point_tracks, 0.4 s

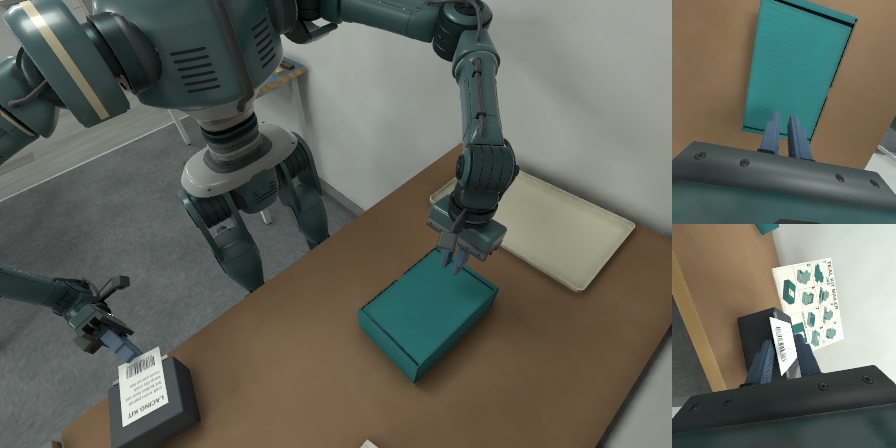R -379 249 635, 82 47 -32, -2 -54 -84, 30. L 209 73 614, 2 72 70, -64 -53 56, 12. Base. Camera 1459, -11 -66 -74
0: (94.6, 320.1, 0.673)
1: (139.8, 358.6, 0.656)
2: (125.8, 353.1, 0.614)
10: (467.4, 214.4, 0.530)
11: (443.3, 257.9, 0.623)
12: (458.0, 268.4, 0.605)
base: (0.000, 0.000, 0.000)

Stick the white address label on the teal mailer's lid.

0: (94.5, 320.5, 0.671)
1: (135.8, 357.8, 0.642)
2: (130.2, 355.6, 0.625)
10: (505.9, 213.3, 0.531)
11: (477.3, 261.0, 0.616)
12: (487.1, 267.6, 0.605)
